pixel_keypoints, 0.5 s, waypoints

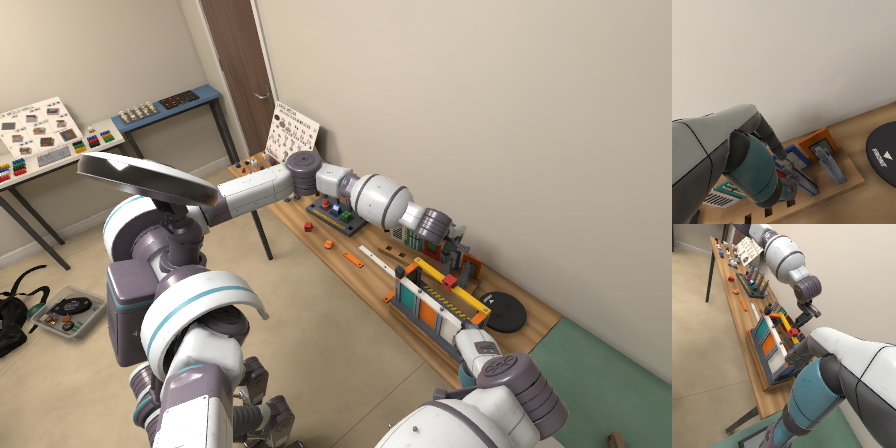R 260 304 694, 11 72 68, 13 -69 71, 119, tips 21 -14 152, 30 130 154, 6 130 154. L 382 97 1164, 13 70 71, -60 62 -50, 19, tips 21 -31 153, 23 -85 155, 9 -55 92. Camera 1065, -11 -72 -68

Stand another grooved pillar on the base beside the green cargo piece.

R638682500t500500500i500500500m500500500 L615514519609555518614544518t500500500i500500499m500500500
